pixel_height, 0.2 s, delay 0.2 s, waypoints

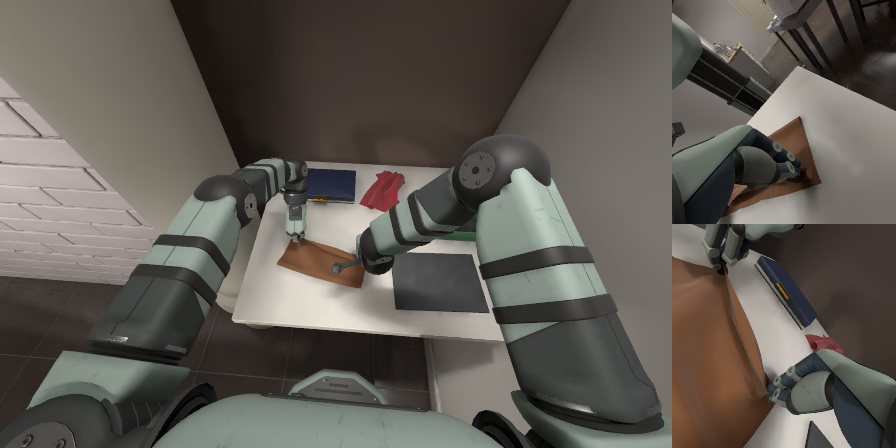R 71 646 345, 0 100 0, 0 0 100, 0, tips 12 34 105, 20 40 105, 5 40 105, -8 36 47. L -120 639 408, -2 100 4, -4 -4 100, 0, tips 12 -36 105, 20 -40 105, 6 -40 106, -8 -36 47. Base. Head 5 54. Camera 670, 0 82 58, 100 0 0

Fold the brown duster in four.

R360256020500502500500t504532482i495485492m498486490r500500500 L295235025502500499500t505466481i494514492m497517488r500501500 B500500500 E498500
